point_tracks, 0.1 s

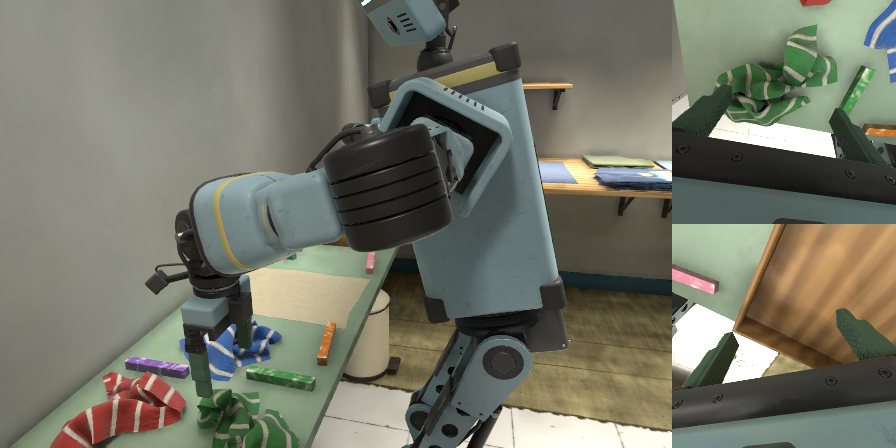R 81 -68 1489, 12 95 27, -44 -20 88, 110. L -163 205 707, 3 95 32, 29 -32 90, 110. Base. Camera 548, -3 -95 -32
0: (357.2, 163.1, 1.456)
1: (371.7, 204.6, 1.432)
2: (351.4, 198.0, 1.546)
10: (216.0, 288.4, 0.669)
11: (245.0, 338.2, 0.766)
12: (201.3, 389.5, 0.648)
base: (0.000, 0.000, 0.000)

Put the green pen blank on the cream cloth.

0: (351.0, 167.0, 1.416)
1: (369.5, 208.8, 1.397)
2: (340.5, 204.1, 1.496)
10: (215.3, 289.1, 0.668)
11: (244.5, 338.7, 0.766)
12: (200.7, 390.2, 0.648)
